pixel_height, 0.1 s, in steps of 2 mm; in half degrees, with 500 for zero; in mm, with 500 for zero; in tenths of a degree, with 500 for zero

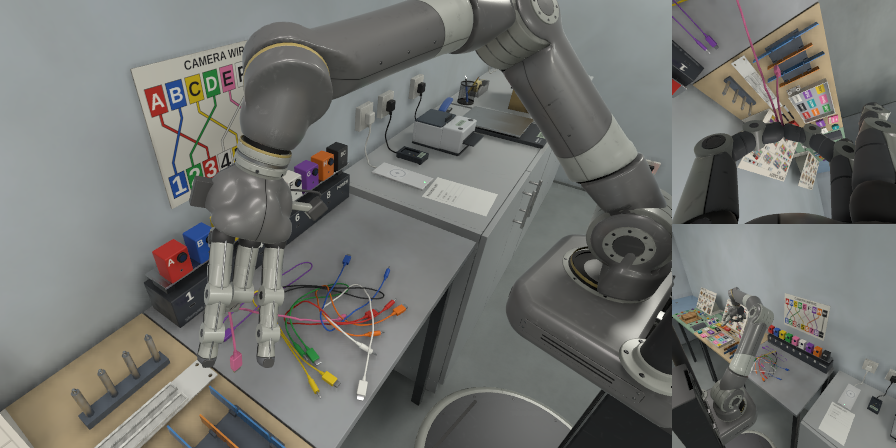R -144 378 352, -34 91 -24, 41 -9 -91, 0, tips 0 -12 159, 30 108 170, 0 8 161, -30 94 177. Base. Camera 1558, 0 60 80, 100 -1 0

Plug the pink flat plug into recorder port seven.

R217295591499500502500t500511493i500499501m500483489r500501499 B500500500
